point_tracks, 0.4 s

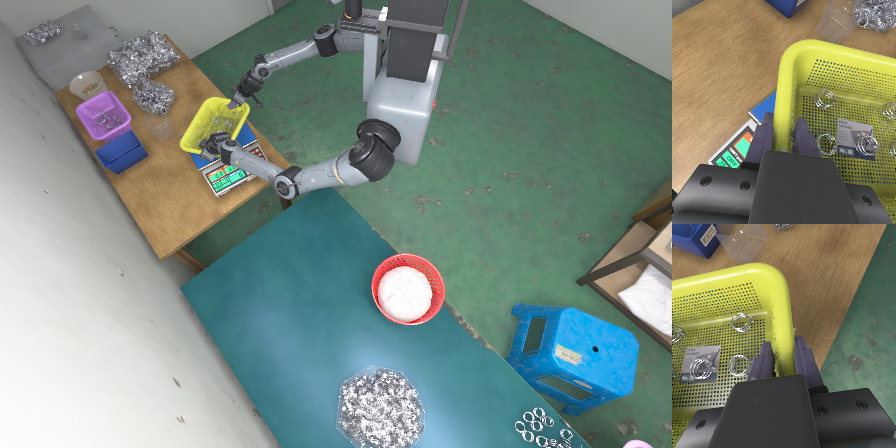R -485 -562 1586, -65 20 73, 24 -86 45, 27. L -572 -306 1472, -61 5 79, 34 -89 31, 26. Base. Camera 1377, -5 -42 -91
0: (242.9, 90.4, 1.499)
1: (229.2, 106.3, 1.576)
2: (233.0, 99.3, 1.597)
10: (212.2, 146.2, 1.377)
11: (205.7, 148.1, 1.480)
12: (200.7, 156.9, 1.465)
base: (0.000, 0.000, 0.000)

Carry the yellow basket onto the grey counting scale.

0: (240.8, 92.6, 1.499)
1: (228.7, 105.5, 1.585)
2: (230.4, 102.4, 1.593)
10: (211.2, 145.5, 1.383)
11: (202.7, 151.0, 1.479)
12: (200.6, 154.7, 1.472)
